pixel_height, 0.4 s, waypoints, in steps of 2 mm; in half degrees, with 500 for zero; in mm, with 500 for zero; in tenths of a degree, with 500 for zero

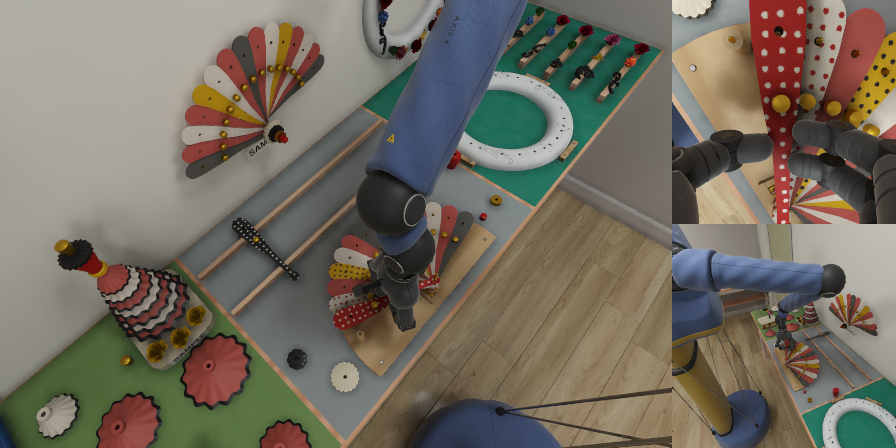R 57 755 261, -5 100 6, -31 -7 95, 13, tips 0 -21 159, 15 16 160, -15 14 160. Base. Camera 1590, -6 86 51, 100 8 0

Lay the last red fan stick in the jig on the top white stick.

R389298411500500500487t500502499i500497499m500499500 B500500500
